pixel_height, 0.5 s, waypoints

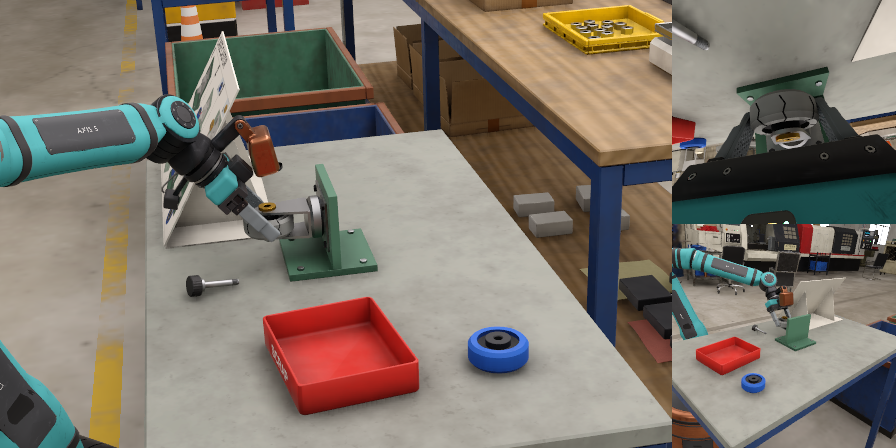R -149 689 1643, 63 77 10, -16 0 99, 78. Camera 763, -2 39 92, 100 6 0

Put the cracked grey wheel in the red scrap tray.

R254222074500500500490
